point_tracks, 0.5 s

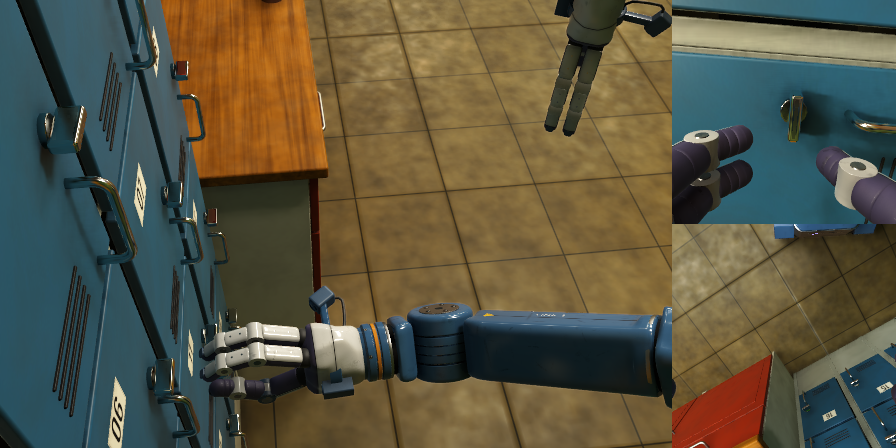R 310 -179 907, 0 65 76, -38 70 -60, 126, tips 0 -75 146, 12 74 147, -12 74 147. L -119 155 709, -99 13 -9, 1 63 78, 37, tips 0 28 145, 12 -26 146, -12 -26 146. Camera 1817, 0 -65 -76
0: (596.8, 5.1, 0.816)
1: (580.2, 55.7, 0.951)
2: (560.6, 120.7, 0.863)
3: (0.000, -0.075, 0.146)
4: (0.012, 0.074, 0.147)
5: (-0.012, 0.074, 0.147)
10: (334.8, 356.5, 0.719)
11: (223.1, 386.2, 0.731)
12: (215.1, 360.4, 0.686)
13: (0.000, 0.028, 0.145)
14: (0.012, -0.026, 0.146)
15: (-0.012, -0.026, 0.146)

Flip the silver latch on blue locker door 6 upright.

0: (597.1, 5.1, 0.816)
1: (580.3, 55.6, 0.951)
2: (560.7, 120.6, 0.863)
10: (329.8, 360.9, 0.719)
11: (217.3, 385.9, 0.732)
12: (209.9, 358.6, 0.688)
14: (0.012, -0.027, 0.146)
15: (-0.012, -0.027, 0.146)
